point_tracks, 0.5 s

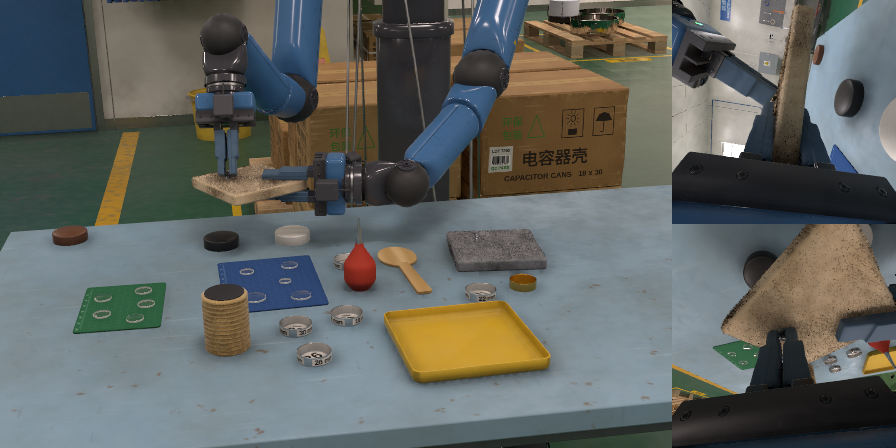R -178 -91 1591, 4 99 -10, 100 -4 1, 7. L -107 -65 1595, -100 0 7, 2 95 32, 23. Base. Camera 1372, -3 -94 -33
0: (224.6, 95.9, 1.603)
1: (218.2, 167.9, 1.591)
2: (234.8, 167.3, 1.591)
10: (342.5, 182.9, 1.587)
11: (270.3, 195.8, 1.602)
12: (269.1, 170.5, 1.588)
base: (0.000, 0.000, 0.000)

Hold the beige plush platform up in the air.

0: (224.6, 95.5, 1.603)
1: (210.2, 167.8, 1.591)
2: (242.9, 166.6, 1.591)
10: (342.6, 182.7, 1.587)
11: (270.1, 189.0, 1.598)
12: (269.5, 177.3, 1.592)
